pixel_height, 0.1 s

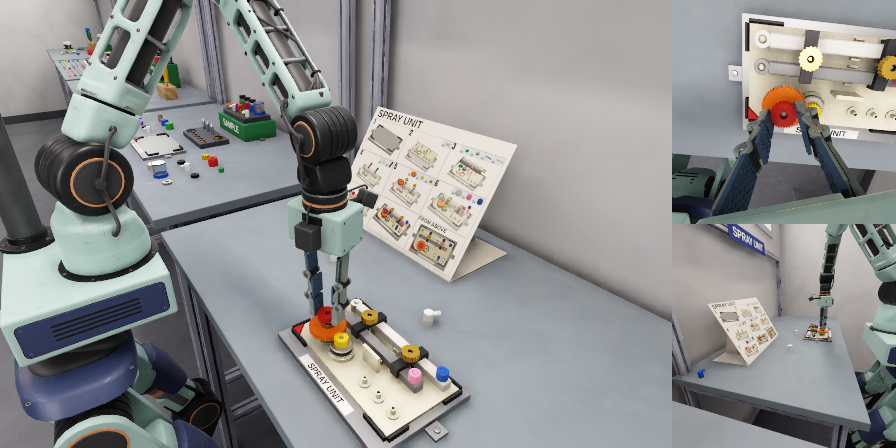R -20 437 544, -1 100 0, 81 1 -58, 30. Base. Camera 525, -1 47 88, 100 1 0

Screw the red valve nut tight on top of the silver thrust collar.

R326305087500525500470
